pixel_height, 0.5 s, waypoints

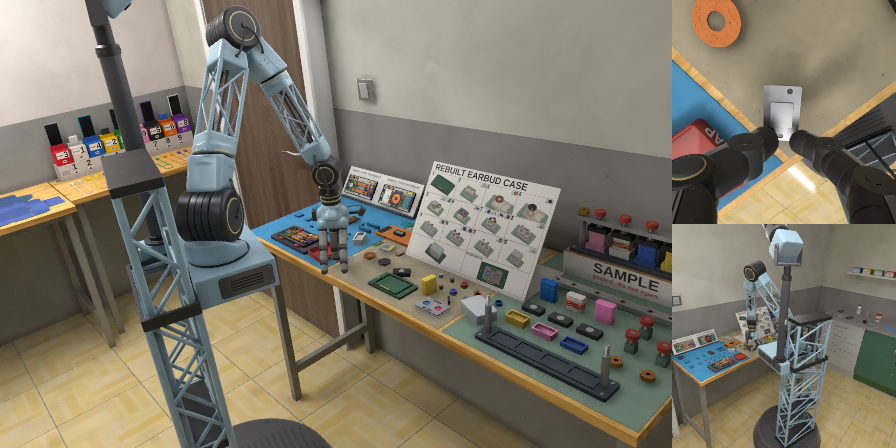R -89 796 1556, 0 100 0, -10 0 -100, 9, tips 0 -17 176, 30 110 168, 0 15 179, -30 112 167. Camera 851, -5 41 91, 99 12 0

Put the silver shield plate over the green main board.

R327237090500427500491t500503498i500501500m500495498r500499501
